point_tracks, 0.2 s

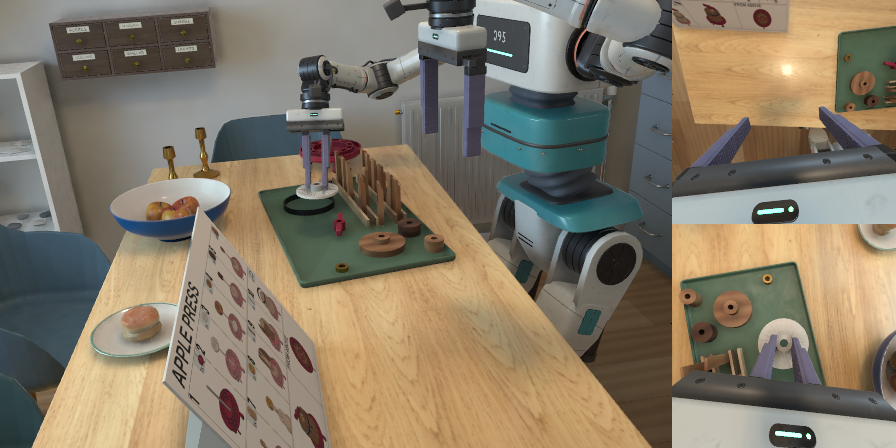R -44 -97 1494, 2 100 0, -99 2 11, 27. L 176 -135 1000, 6 91 40, -30 -36 88, 128. Base. Camera 640, -6 -92 -40
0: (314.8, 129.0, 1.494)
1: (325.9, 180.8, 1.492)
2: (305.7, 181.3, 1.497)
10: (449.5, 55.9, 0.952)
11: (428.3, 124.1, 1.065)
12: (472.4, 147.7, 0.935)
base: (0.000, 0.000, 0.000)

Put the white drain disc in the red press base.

0: (316.7, 117.1, 1.548)
1: (321.2, 167.4, 1.548)
2: (313.0, 167.5, 1.551)
10: (449.6, 55.9, 0.952)
11: (428.3, 124.1, 1.065)
12: (472.4, 147.5, 0.935)
